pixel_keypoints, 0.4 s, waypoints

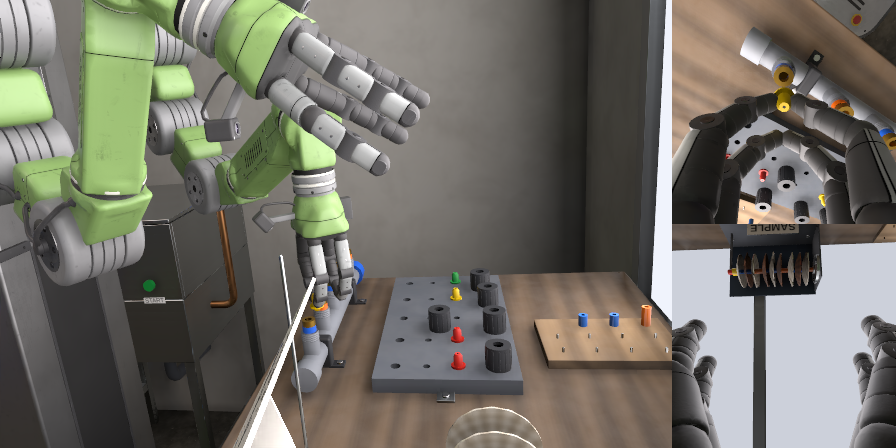R 47 -78 427, 86 52 -3, 20 -28 94, 126, tips 18 -74 147, 18 74 147, -18 74 147, -18 -74 147. L -12 99 798, 11 96 26, -32 -21 92, 7, tips 18 11 146, 18 -12 146, -18 -6 146, -18 5 146. Base. Camera 409, -10 -96 -26

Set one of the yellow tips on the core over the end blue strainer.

R428230500548366501567336501i500500500m500500500 L472488495480605490484611499t500492497i500514494m500511495r500488494 B500500500
